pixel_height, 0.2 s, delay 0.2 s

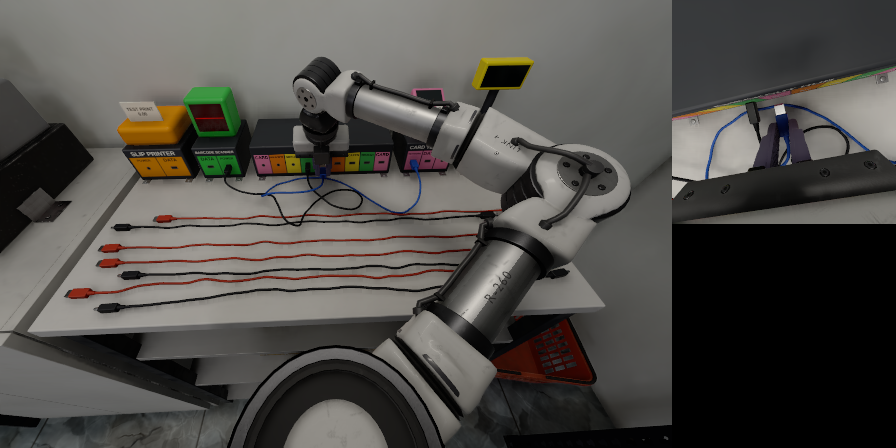R -32 376 505, -2 96 29, 100 0 5, 15. Base. Head 0 49. Camera 429, 0 75 66, 100 0 0

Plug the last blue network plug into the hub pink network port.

R321165052502500500485 B500500500 E500499
